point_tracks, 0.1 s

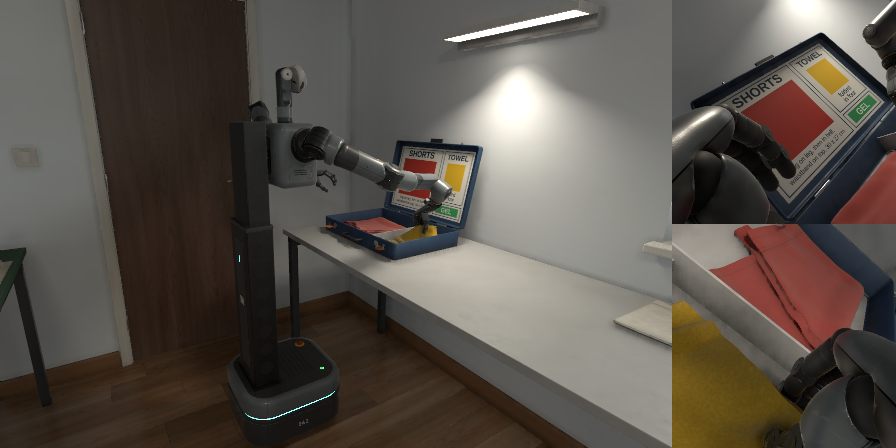R 400 31 1816, 4 98 18, -53 -13 84, 9, tips 17 35 122, 25 60 124, 6 62 124, -14 58 121. L -33 -203 2113, 64 76 11, -76 60 25, 40, tips 16 -18 124, 26 -75 125, 6 -75 125, -15 -76 121. Base. Camera 561, 0 -97 -26
0: (421.1, 204.0, 1.794)
1: (423.2, 230.1, 1.804)
2: (418.7, 229.1, 1.828)
3: (0.017, 0.035, 0.122)
4: (0.025, 0.060, 0.124)
5: (0.006, 0.062, 0.124)
6: (-0.014, 0.058, 0.121)
10: (314.5, 168.3, 2.100)
11: (324.7, 188.9, 2.121)
12: (333.1, 181.9, 2.106)
13: (0.016, -0.018, 0.124)
14: (0.026, -0.075, 0.125)
15: (0.006, -0.075, 0.125)
16: (-0.015, -0.076, 0.121)
base: (0.000, 0.000, 0.000)

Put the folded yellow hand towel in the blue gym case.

0: (420.8, 203.7, 1.794)
1: (422.5, 229.6, 1.806)
2: (419.4, 229.0, 1.823)
3: (0.018, 0.047, 0.118)
4: (0.024, 0.053, 0.122)
5: (0.006, 0.060, 0.123)
10: (314.5, 168.3, 2.099)
11: (324.7, 188.9, 2.121)
12: (333.1, 181.9, 2.105)
13: (0.016, -0.019, 0.124)
14: (0.026, -0.075, 0.124)
16: (-0.015, -0.075, 0.121)
